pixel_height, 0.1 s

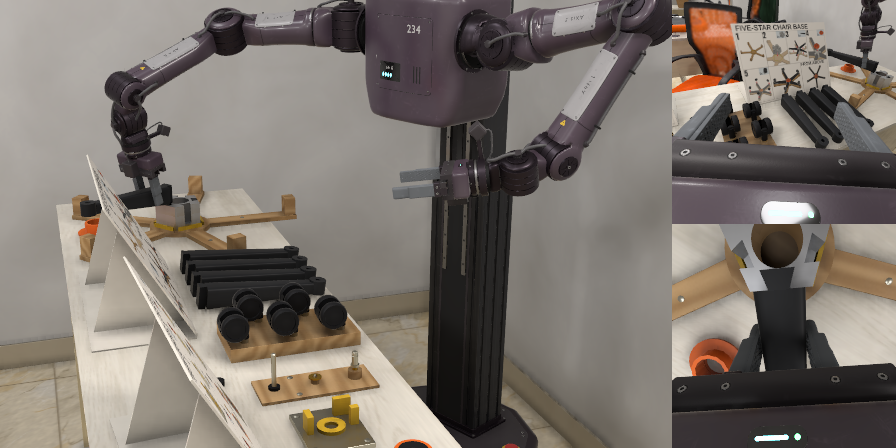R -449 635 2149, 14 97 18, 81 -1 -58, 41. L 121 455 1627, -97 15 17, 17 2 98, 110. Base. Camera 735, 0 31 95, 100 0 0

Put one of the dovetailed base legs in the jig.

R150199096500500500488 L402183280 B500500500
